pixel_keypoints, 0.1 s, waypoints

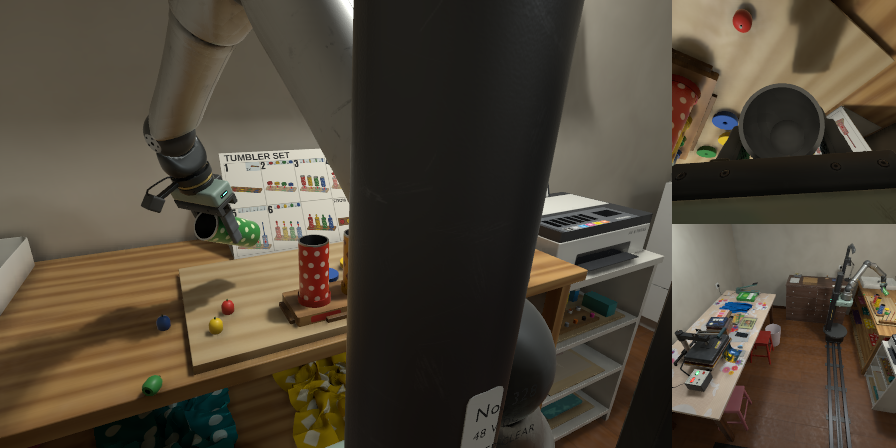R -226 18 739, 18 74 65, -89 -16 43, 57. Base. Camera 419, 1 -95 -33

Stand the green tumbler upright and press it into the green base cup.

R378400486408489477379483461 B500500500
